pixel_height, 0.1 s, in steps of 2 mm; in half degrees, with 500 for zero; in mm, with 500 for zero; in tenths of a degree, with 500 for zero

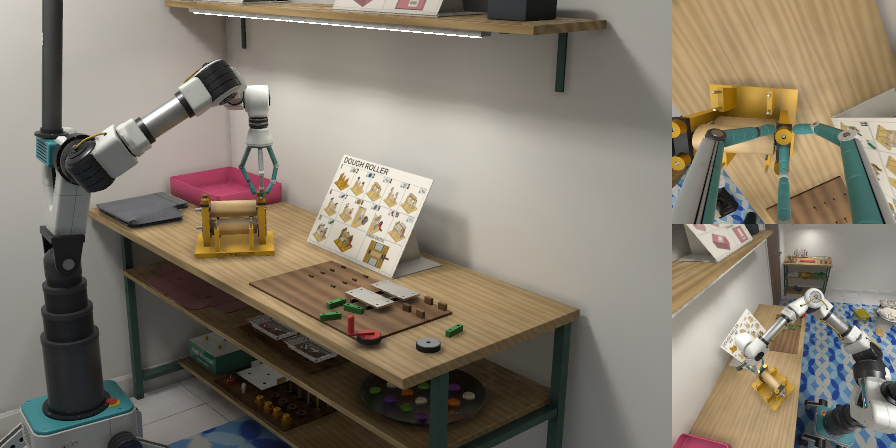R -240 692 2593, 0 100 0, 93 0 -36, 30, tips 0 -22 200, 18 11 199, -19 10 199. Base. Camera 1663, 0 29 96, 100 1 0

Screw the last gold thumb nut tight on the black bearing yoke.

R260190486500421500499t500501500i500500500m500500500 B500500500
